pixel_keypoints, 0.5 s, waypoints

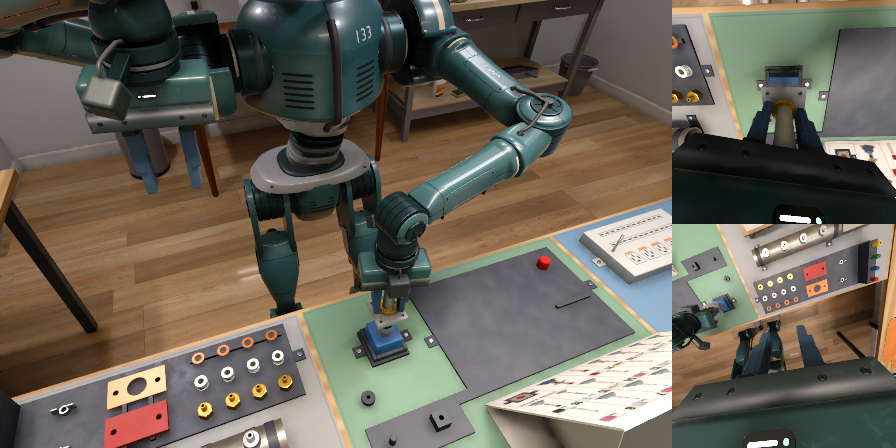R -181 -51 456, -5 74 67, -96 15 -24, 36. L 94 144 735, 0 73 68, 99 -7 7, 33. Base. Camera 1539, 0 -74 -68

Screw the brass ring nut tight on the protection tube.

R309270500 L557550501563621494540615508 B500500500
